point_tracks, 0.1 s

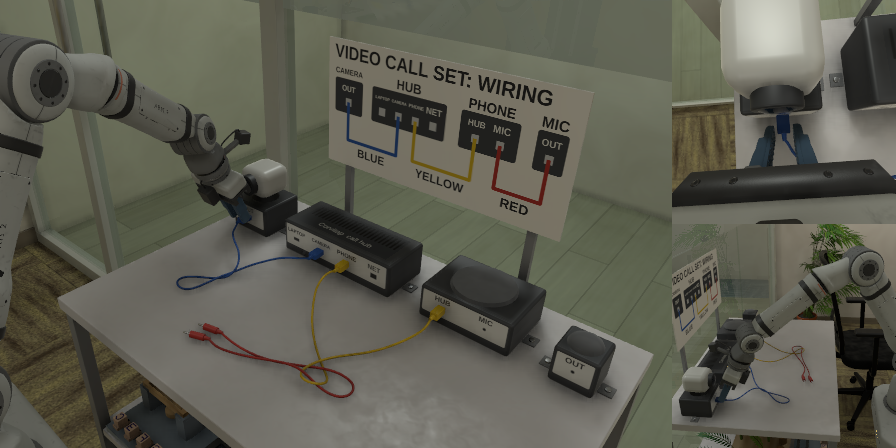R -201 -22 1255, 26 62 74, 77 33 -55, 23. Base. Camera 668, 1 -86 -50
0: (214.5, 172.8, 1.166)
1: (231.1, 209.1, 1.267)
2: (245.1, 215.9, 1.243)
base: (0.000, 0.000, 0.000)

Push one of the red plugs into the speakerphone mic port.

0: (208.2, 165.3, 1.139)
1: (224.8, 203.2, 1.240)
2: (239.8, 209.3, 1.217)
